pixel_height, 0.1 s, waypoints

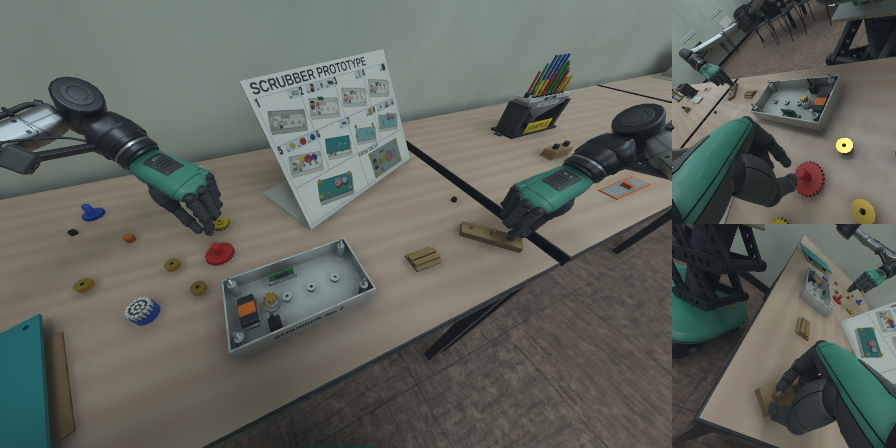R 366 340 299, -6 100 -2, -95 -6 -30, 7, tips 16 29 124, 16 59 126, 6 43 74, -10 40 66, -21 39 60. L -241 297 275, 7 99 -8, -96 9 26, 1, tips 15 -35 124, 16 -59 125, 6 -43 74, -10 -40 66, -21 -39 59. Base. Head 0 26. Camera 371, 0 72 69, 100 0 0

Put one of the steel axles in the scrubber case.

R516233032500500500493t500505500i501492499m500500498r500500501l499500500 L201227075500501500501t500500500i500500500m500500499r500500500l500500500 B500500500 E503502
